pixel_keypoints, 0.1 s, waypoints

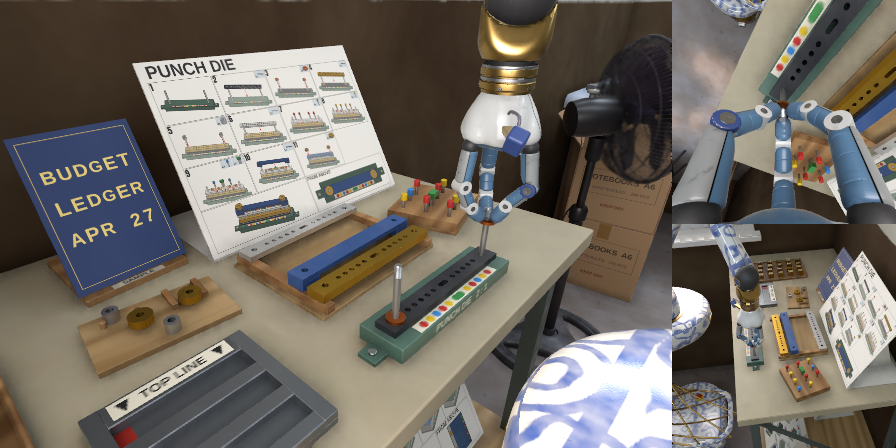R 195 -18 552, 2 89 45, -77 -28 58, 7, tips 0 -12 146, 10 6 146, -9 4 146. Base. Camera 1126, -2 -90 -44

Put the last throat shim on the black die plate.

R663353512655493514640487506t500504498i493497496m506497497 B500500500
